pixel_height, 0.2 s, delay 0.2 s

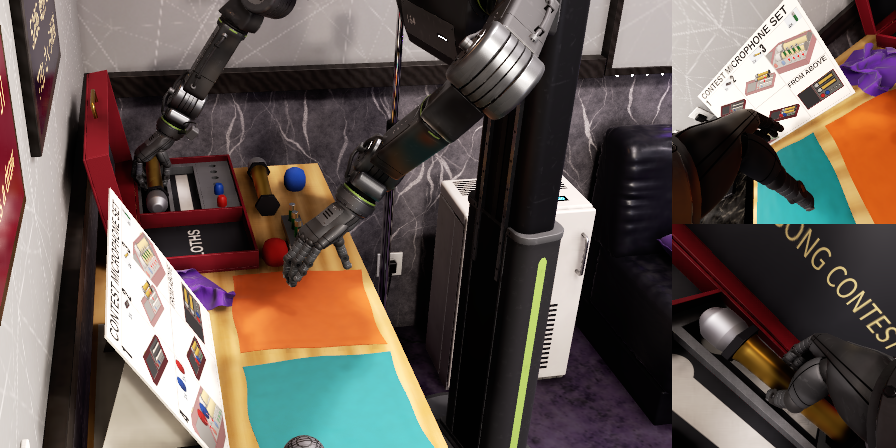R -376 870 1799, 7 100 0, -95 7 -31, 26, tips 14 19 104, 18 59 105, 3 57 105, -10 56 102, -23 57 92. L -6 733 1221, 0 100 0, 92 0 39, 81, tips 13 10 103, 18 -89 104, 3 -90 105, -11 -90 102, -24 -88 86. Base. Camera 911, 1 47 88, 100 -3 0

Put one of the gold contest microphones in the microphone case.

R152184037497498500485t499526492i500488496m500494497r501497499l500499500 L317268177500500500500 B500500500
